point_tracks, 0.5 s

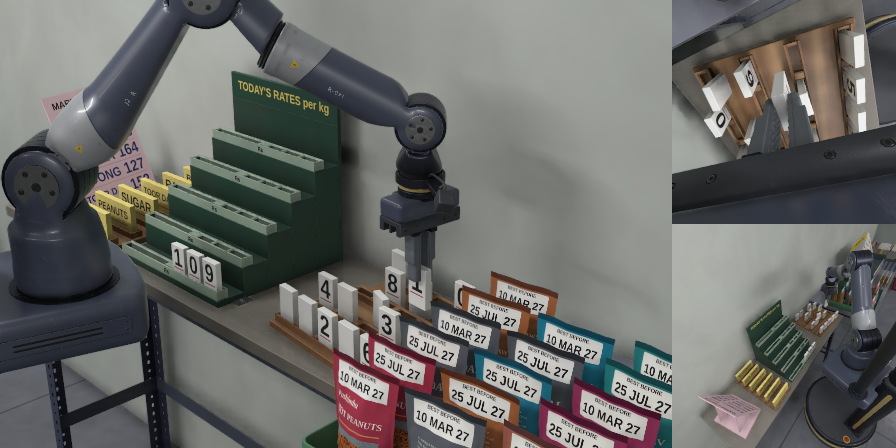R 122 68 1481, 3 93 37, -81 24 -54, 11. Base. Camera 762, -2 -93 -37
0: (419.3, 192.0, 1.436)
1: (426.9, 266.9, 1.489)
2: (410.7, 272.4, 1.472)
base: (0.000, 0.000, 0.000)

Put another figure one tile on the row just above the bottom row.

0: (356.9, 160.1, 1.504)
1: (363.4, 233.6, 1.555)
2: (352.9, 236.8, 1.544)
